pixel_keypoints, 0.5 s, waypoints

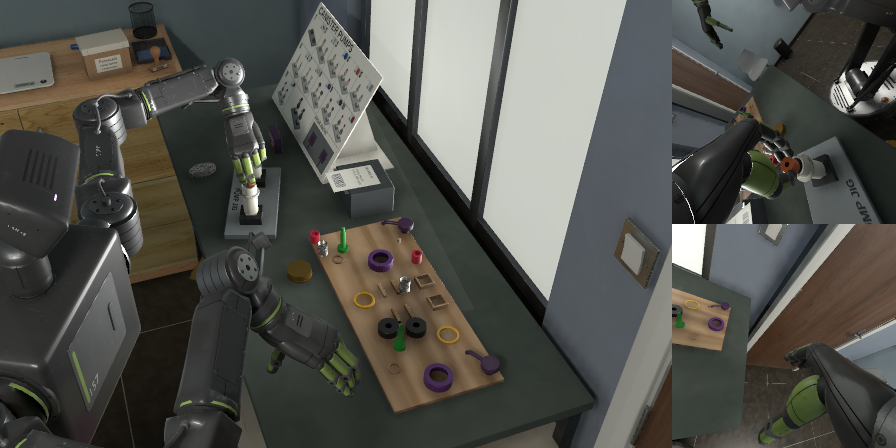R -35 216 1132, 0 76 65, 99 10 -11, 96, tips 15 -12 123, 21 106 124, 4 106 125, -13 107 122, -28 104 102. L -198 -110 1720, 16 73 67, -21 -64 74, 17, tips 15 -30 124, 24 -61 126, 6 -63 125, -10 -42 58, -22 -41 53. Base. Camera 1183, 0 -76 -65

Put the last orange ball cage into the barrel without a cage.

R474635500437711500514725500 L396364503409425499410434505t502493499i499503499m500504499r501501501l500500500 B500500500
